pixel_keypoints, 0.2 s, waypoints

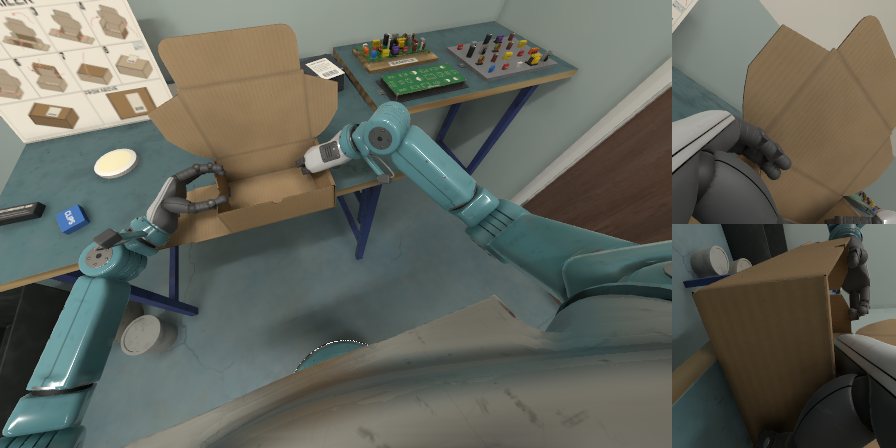R -45 -146 564, -19 -11 98, -95 26 -15, 21, tips 15 31 123, 21 69 125, 4 66 125. L -241 -79 462, 95 -24 18, 29 89 -35, 61, tips 20 -10 125, 21 -86 126, 6 -86 125. Base. Camera 1219, 0 -51 -86

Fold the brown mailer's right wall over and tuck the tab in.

R490398505487409502477412505t501517495i500486496m500491497 L322463510386470507382419512t495503500i500500500m498500500 B500500500
